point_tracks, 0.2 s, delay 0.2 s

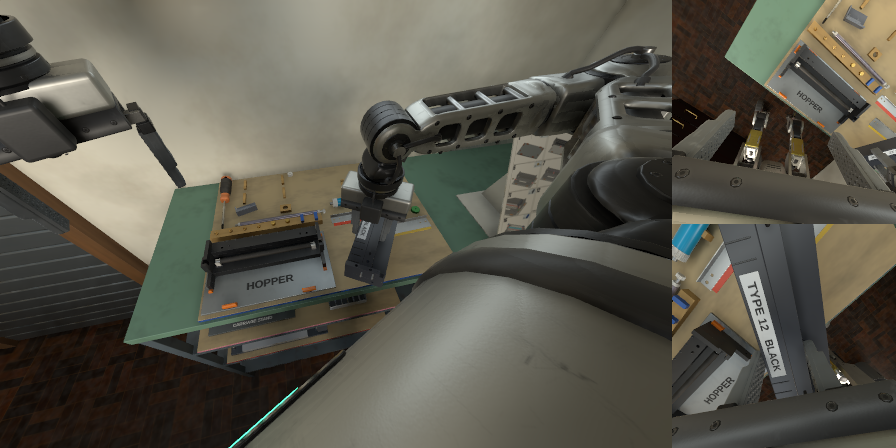R 68 13 452, 0 62 78, 94 26 -21, 46. L -250 -32 260, 0 63 78, 79 -48 38, 110. Base. Head -38 51. Camera 500, 0 -63 -78
0: (377.2, 184.3, 0.358)
1: (353.0, 225.2, 0.459)
2: (384.7, 233.7, 0.445)
10: (-2.2, 78.6, 0.166)
11: (178.5, 173.5, 0.285)
12: (47.2, 221.9, 0.235)
base: (0.000, 0.000, 0.000)
head: (-0.656, 0.894)

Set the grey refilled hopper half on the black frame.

0: (344.0, 190.1, 0.346)
1: (328.5, 238.6, 0.434)
2: (355.5, 232.1, 0.444)
10: (-2.2, 79.5, 0.167)
11: (178.4, 173.9, 0.285)
12: (47.3, 222.5, 0.235)
